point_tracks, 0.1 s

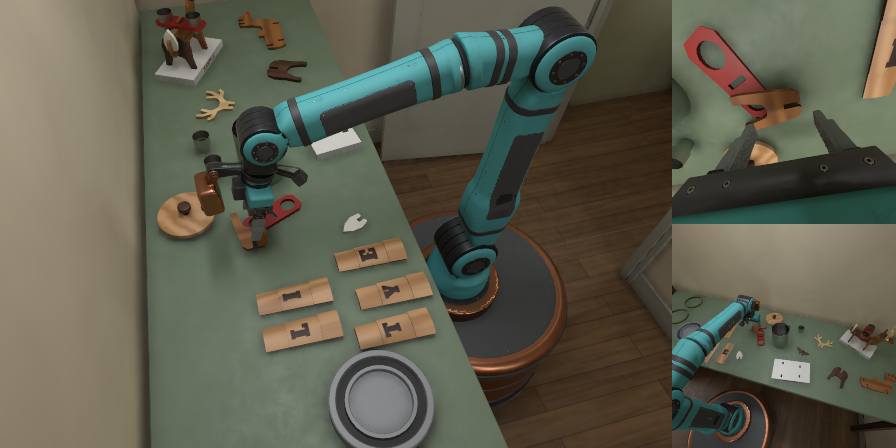R -178 -10 1053, -20 66 72, 30 74 -60, 79. Camera 894, 0 -62 -78
0: (255.7, 177.3, 0.966)
1: (246.4, 201.8, 1.082)
2: (255.8, 236.1, 1.024)

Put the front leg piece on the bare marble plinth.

0: (256.1, 184.5, 0.980)
1: (246.7, 207.8, 1.096)
2: (256.1, 242.0, 1.038)
